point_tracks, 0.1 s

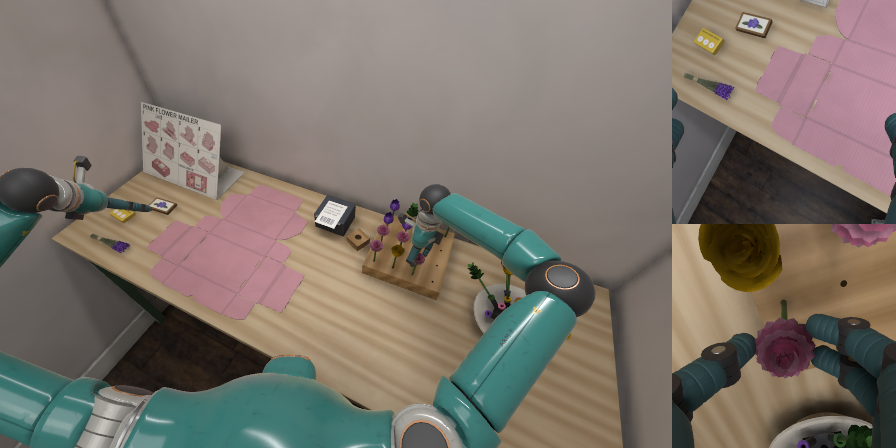R 238 95 894, 3 65 76, 63 -60 49, 32, tips 0 -26 146, 12 22 146, -12 25 147. L -529 -48 722, -16 2 99, 98 15 16, 126, tips 0 75 145, 12 -74 147, -12 -74 147. Base. Camera 898, -2 -64 -76
0: (424.7, 229.6, 0.802)
1: (412.0, 261.6, 0.881)
2: (421.0, 249.9, 0.906)
3: (0.000, -0.026, 0.146)
4: (0.012, 0.022, 0.146)
5: (-0.012, 0.025, 0.147)
10: (76.0, 197.1, 0.604)
11: (143.6, 207.3, 0.734)
12: (75.8, 197.5, 0.711)
13: (0.000, 0.075, 0.145)
14: (0.012, -0.074, 0.147)
15: (-0.012, -0.074, 0.147)
base: (0.000, 0.000, 0.000)

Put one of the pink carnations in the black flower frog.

0: (427.3, 221.4, 0.777)
1: (415.4, 253.3, 0.859)
2: (422.0, 244.9, 0.877)
3: (0.000, -0.023, 0.145)
4: (0.012, 0.020, 0.147)
5: (-0.012, 0.022, 0.146)
10: (75.9, 197.3, 0.604)
11: (143.5, 207.4, 0.734)
12: (75.7, 197.7, 0.711)
